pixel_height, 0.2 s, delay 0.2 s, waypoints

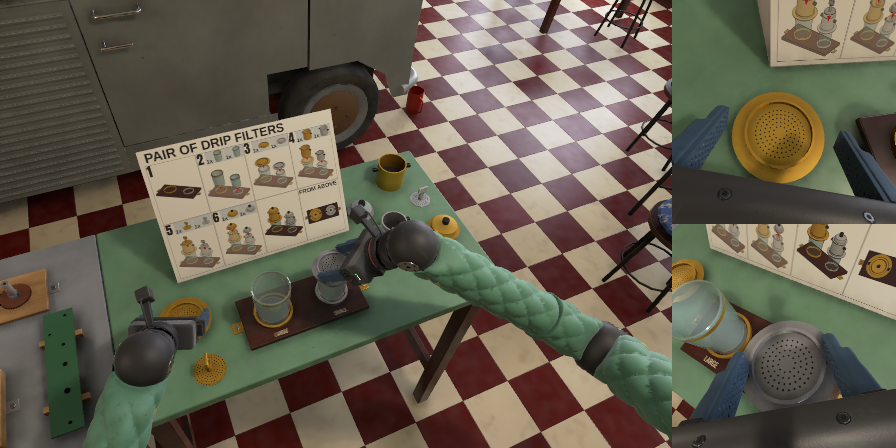R 39 816 559, -62 72 31, 45 0 89, 69. L -269 880 464, -4 68 73, 100 0 6, 99. Base. Camera 945, 4 78 63, 100 -5 0

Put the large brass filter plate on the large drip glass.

R334261129500501500495 L177314064 B500501500
